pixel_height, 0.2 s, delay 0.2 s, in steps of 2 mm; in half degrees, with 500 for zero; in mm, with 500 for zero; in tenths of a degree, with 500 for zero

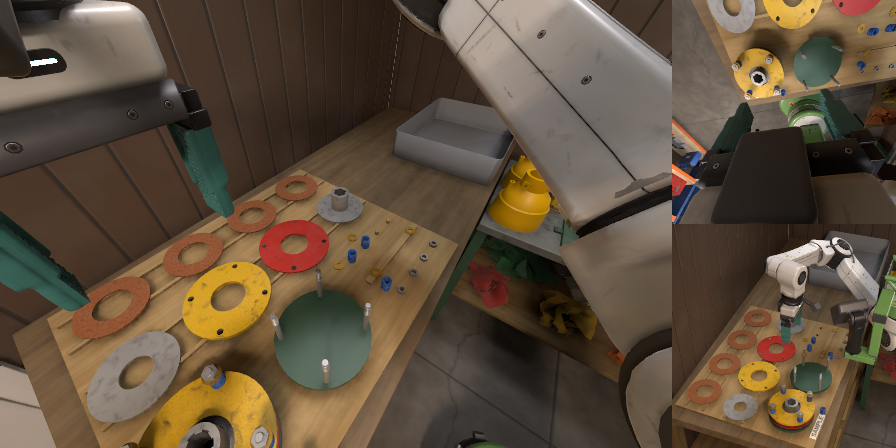R -132 129 123, 0 100 0, 62 0 79, 94. Base. Camera 1302, 0 70 72, 100 0 0

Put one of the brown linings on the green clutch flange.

R154239555500501501452 B500500500
